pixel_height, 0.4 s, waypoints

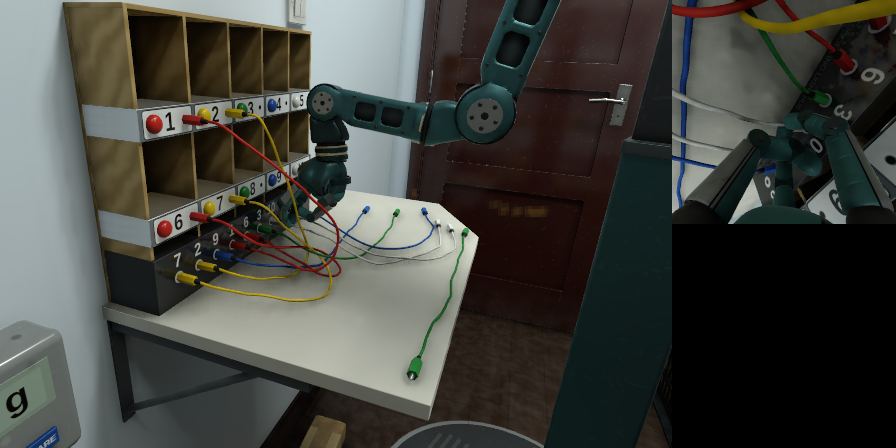R -75 311 823, -52 84 13, -77 -53 36, 16, tips 0 30 106, 8 4 148, -8 5 148. Base. Camera 353, 1 35 94, 100 -4 0

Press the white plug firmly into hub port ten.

R288222044500500500506t500500500i480489484m520488484 B500500500
